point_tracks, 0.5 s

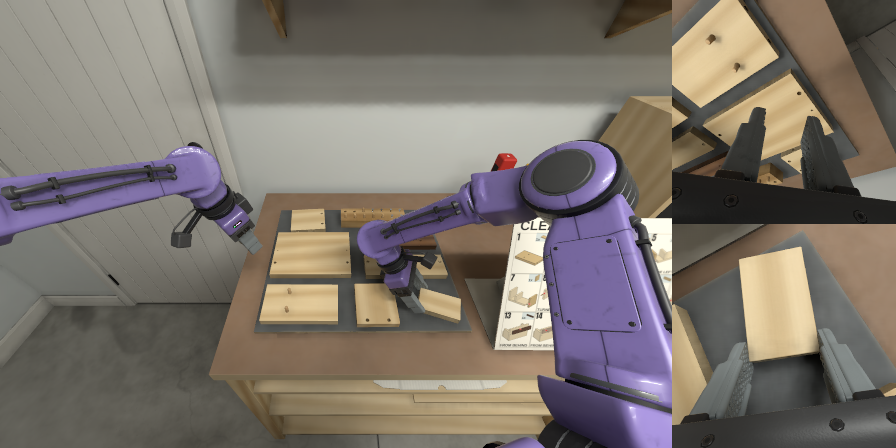R 208 181 666, 57 72 40, -33 65 -69, 59. L -193 40 593, 18 58 79, -71 -48 51, 34. Base. Head -15 43. Camera 616, 0 -73 -68
0: (395.3, 263.9, 0.618)
1: (420.1, 282.9, 0.693)
2: (416.4, 309.4, 0.639)
10: (219.9, 206.9, 0.498)
11: (241.7, 234.8, 0.607)
12: (254.9, 247.3, 0.580)
base: (0.000, 0.000, 0.000)
head: (-0.270, 0.750)

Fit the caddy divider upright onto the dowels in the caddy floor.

0: (395.9, 240.5, 0.585)
1: (420.2, 269.3, 0.652)
2: (414.2, 290.8, 0.603)
10: (219.9, 206.8, 0.498)
11: (241.8, 234.8, 0.607)
12: (254.9, 247.2, 0.580)
